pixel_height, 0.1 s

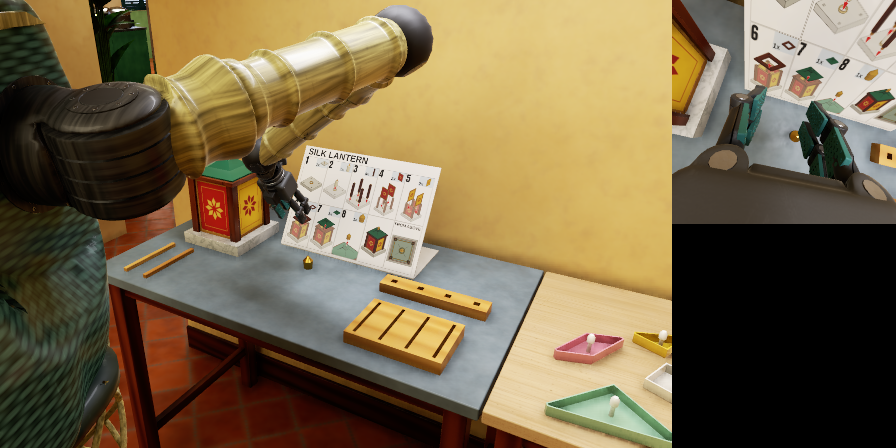R -112 567 1360, 28 82 51, 87 1 -49, 54. Base. Camera 718, 0 41 91, 100 0 0

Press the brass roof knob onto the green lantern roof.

R301224116500500500500 B500500500
